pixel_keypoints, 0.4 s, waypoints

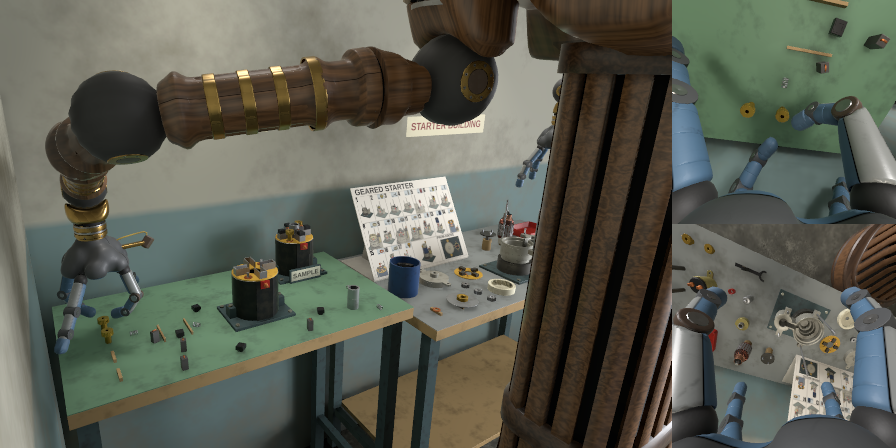R 691 -135 1499, -3 95 31, -99 2 -16, 195, tips 0 -110 179, 109 0 179, 0 109 179, -109 0 179. L -494 196 994, -2 95 31, 100 3 -4, 34, tips 0 27 163, 146 0 158, 0 -27 163, -145 0 159. Base. Camera 1373, 3 -95 -31

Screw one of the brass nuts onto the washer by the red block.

R719380500743436500682437500t500500500i500500500m500500500r500500500 L266582518286659517259657517t500500500i500500500m500500500r498500499 B500500500
